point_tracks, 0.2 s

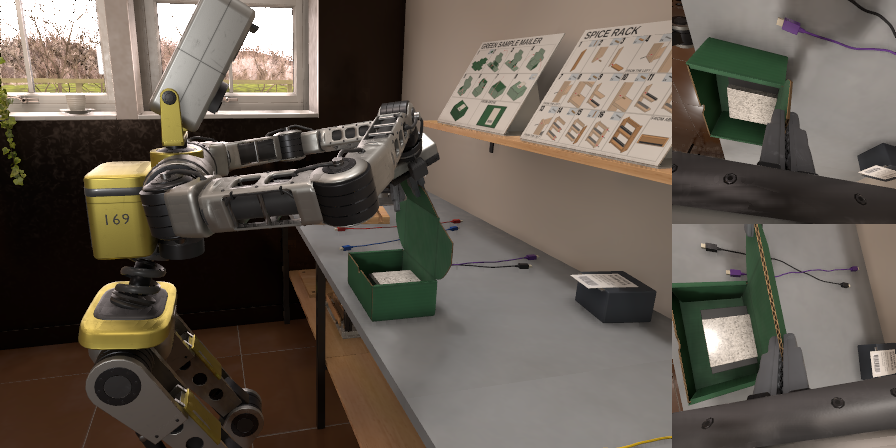R 180 -75 1106, 31 59 75, 86 -51 4, 2. L 165 -45 1318, 9 99 -14, 97 -6 22, 2. Base. Camera 511, 1 -96 -28
0: (405.9, 150.3, 1.017)
1: (413.1, 191.1, 1.106)
2: (421.7, 185.9, 1.107)
10: (393.5, 160.9, 1.334)
11: (402.2, 205.5, 1.321)
12: (394.3, 205.9, 1.316)
base: (0.000, 0.000, 0.000)

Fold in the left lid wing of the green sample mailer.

0: (388.6, 165.7, 1.017)
1: (408.9, 197.5, 1.107)
2: (415.3, 190.8, 1.106)
10: (393.5, 160.9, 1.335)
11: (401.9, 205.4, 1.320)
12: (394.6, 205.8, 1.316)
